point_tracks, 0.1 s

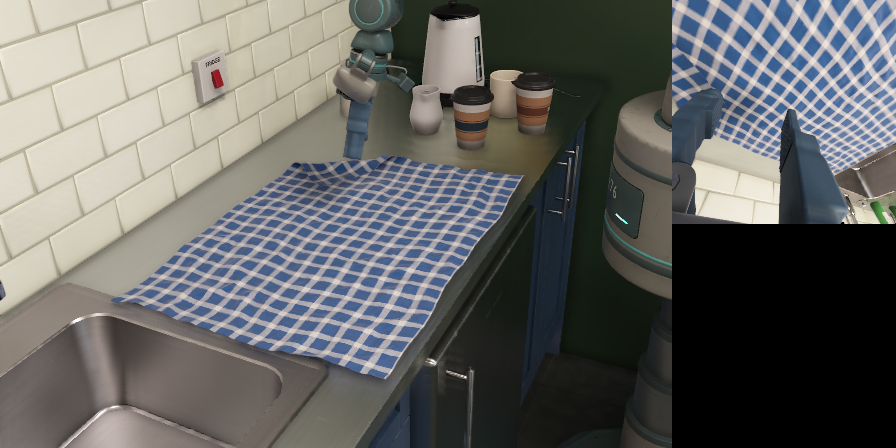R 31 -129 1322, -15 91 39, -11 37 -92, 71. Camera 1564, -5 -87 -48
0: (363.4, 83.3, 1.276)
1: (354.7, 143.0, 1.364)
2: (350.1, 157.6, 1.280)

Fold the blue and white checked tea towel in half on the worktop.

0: (348.4, 80.7, 1.323)
1: (338.9, 138.5, 1.410)
2: (332.7, 151.7, 1.326)
